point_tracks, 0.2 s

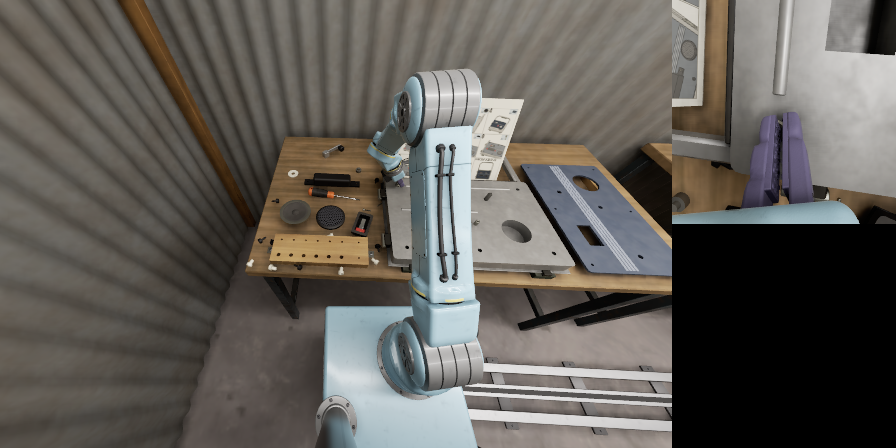R 236 -150 815, 49 39 78, 23 80 -55, 4. Base. Head 0 55. Camera 664, 0 -57 -82
0: (390.3, 161.8, 0.722)
1: (398.6, 179.6, 0.822)
2: (401.2, 184.2, 0.809)
base: (0.000, 0.000, 0.000)
head: (0.000, 0.961)

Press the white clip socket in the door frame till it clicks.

0: (387.4, 158.5, 0.707)
1: (395.5, 177.4, 0.808)
2: (398.7, 184.1, 0.789)
